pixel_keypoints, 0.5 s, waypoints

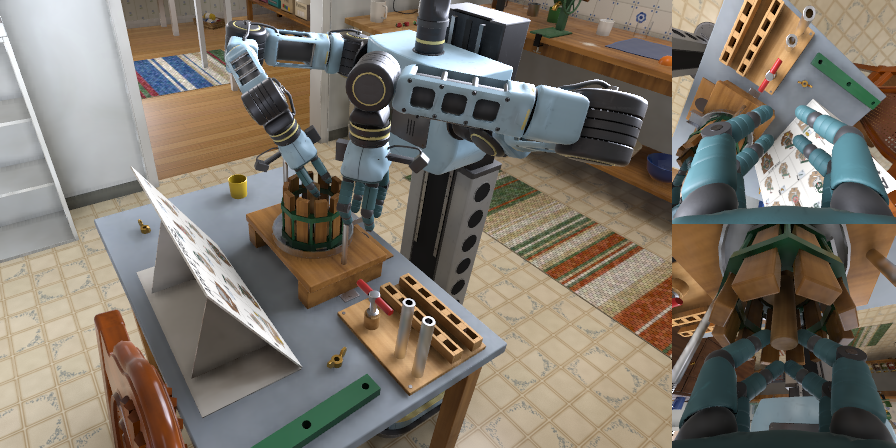R -35 -89 1031, 44 63 64, -32 -56 76, 22, tips 19 -19 131, 19 19 131, -19 7 127, -19 -7 127. L 43 -16 779, -4 81 59, -35 54 -77, 22, tips 19 19 131, 19 -19 131, -19 -19 131, -19 18 131. Base. Camera 734, 4 -81 -59

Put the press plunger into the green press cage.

R455376500487447495479428505t500491500i500509500m500513502r500487502 L531385500520497494530471506t500506500i500494500m500494500r500507500
